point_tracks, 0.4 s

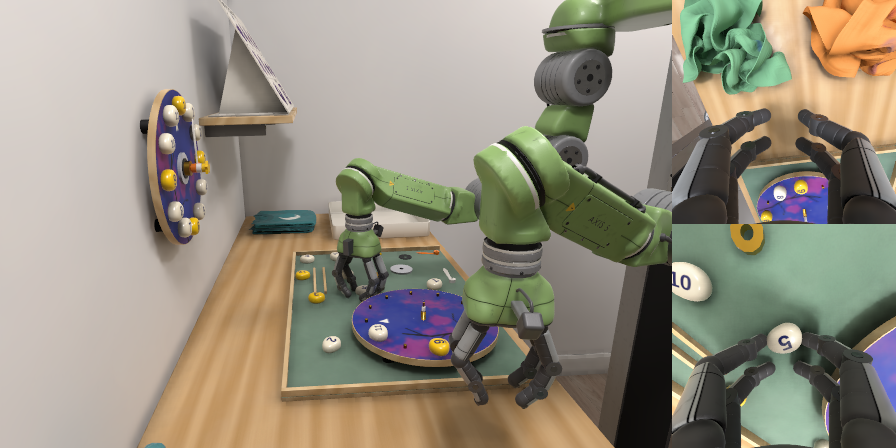R 53 151 1017, 2 96 29, 82 15 -55, 35, tips 18 -25 146, 18 26 146, -18 19 145, -18 -19 145. L 192 189 535, 2 96 29, -99 -1 12, 29, tips 19 23 147, 18 -23 146, -18 -23 146, -18 22 146. Base. Camera 463, -2 -96 -29
0: (358.2, 239.7, 0.982)
1: (348.3, 287.6, 1.032)
2: (369.3, 293.2, 1.002)
3: (0.018, -0.025, 0.146)
4: (0.018, 0.026, 0.146)
5: (-0.018, 0.019, 0.145)
6: (-0.018, -0.019, 0.145)
10: (506.8, 290.8, 0.499)
11: (476.2, 382.4, 0.538)
12: (519.6, 384.7, 0.532)
13: (0.019, 0.023, 0.147)
14: (0.018, -0.023, 0.146)
15: (-0.018, -0.023, 0.146)
16: (-0.018, 0.022, 0.146)
base: (0.000, 0.000, 0.000)

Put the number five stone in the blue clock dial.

0: (360.8, 234.7, 0.976)
1: (353.9, 283.6, 1.022)
2: (368.6, 287.9, 0.999)
3: (0.018, -0.016, 0.144)
4: (0.018, 0.013, 0.144)
5: (-0.018, 0.014, 0.144)
6: (-0.018, -0.014, 0.144)
10: (506.6, 290.6, 0.500)
11: (476.2, 382.3, 0.538)
12: (519.4, 384.6, 0.532)
13: (0.019, 0.022, 0.146)
14: (0.018, -0.023, 0.147)
15: (-0.018, -0.023, 0.147)
